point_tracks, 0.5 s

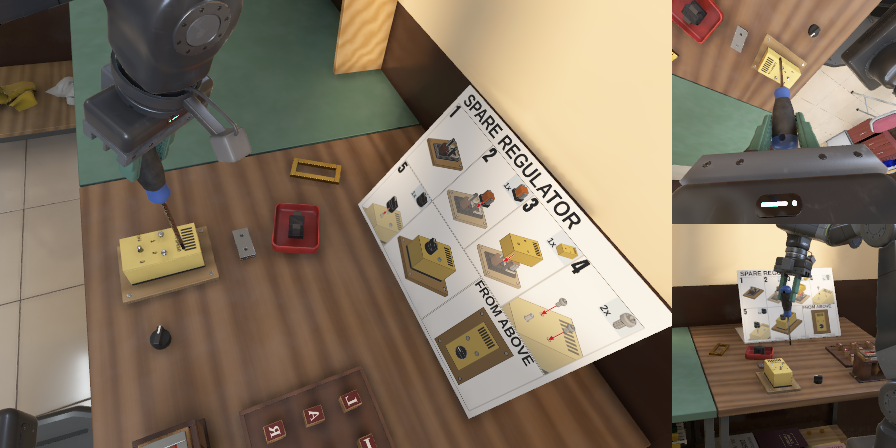R -217 -74 447, -47 38 80, -48 65 -59, 33. Camera 1363, 12 -58 -81
0: (154.4, 88.4, 0.351)
1: (160.5, 145.3, 0.462)
2: (125.0, 171.0, 0.431)

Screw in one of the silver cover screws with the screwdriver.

0: (153.0, 124.1, 0.376)
1: (136.5, 166.2, 0.474)
2: (123.6, 177.7, 0.462)
